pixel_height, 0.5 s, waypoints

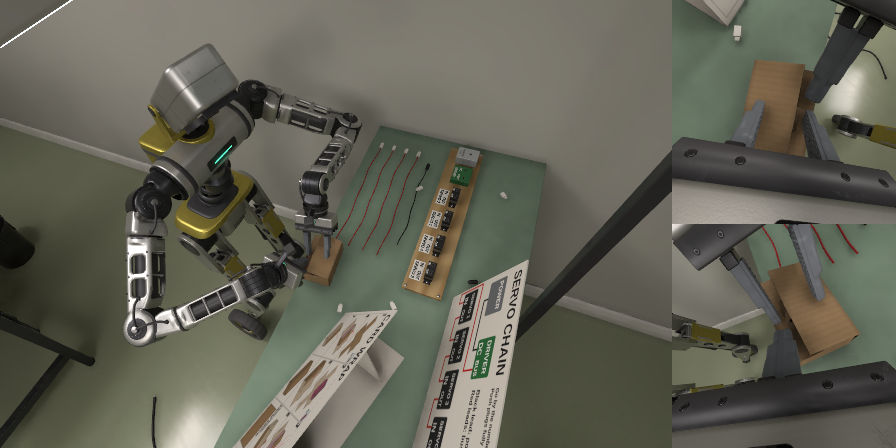R -162 954 523, 41 67 61, 83 -1 -55, 0. L -121 950 551, -4 86 -52, -94 14 31, 47. Base. Camera 1015, -6 83 56, 100 7 0

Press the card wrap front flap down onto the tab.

R302262052499499502500 L319252063500500500499 B500500500
